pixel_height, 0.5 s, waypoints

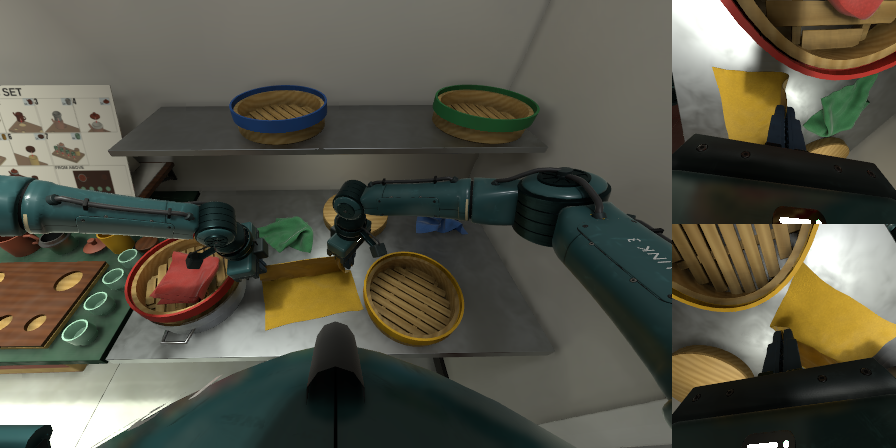R 32 520 369, 1 100 0, -61 1 -79, 2. L -179 498 339, 10 96 24, -16 -23 96, 2. Base. Head 0 46. Camera 609, 0 72 70, 100 0 0

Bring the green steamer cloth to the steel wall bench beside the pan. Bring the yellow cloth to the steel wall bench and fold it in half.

R351286053499500500502 L262294068518497505498 B500500500 E501500
